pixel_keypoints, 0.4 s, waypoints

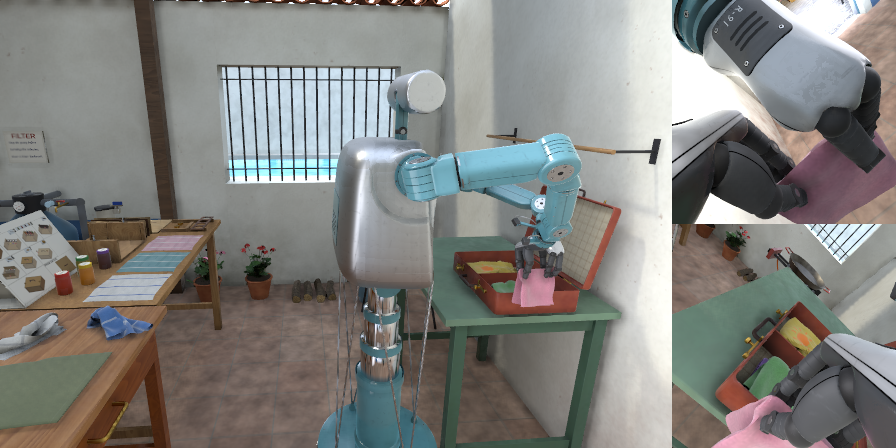R 605 157 1286, -1 96 28, -8 -28 96, 5, tips 15 28 125, 22 48 125, 6 50 126. L 685 159 1281, 0 96 27, -8 -27 96, 5, tips 15 -31 125, 21 -51 126, 5 -51 126. Base. Camera 682, 0 -96 -27

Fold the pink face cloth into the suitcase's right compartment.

R687534510683587513681584506t503531489i497482491m499489494 L712535510705585506708588514t503467486i498520491m500511494 B501500500
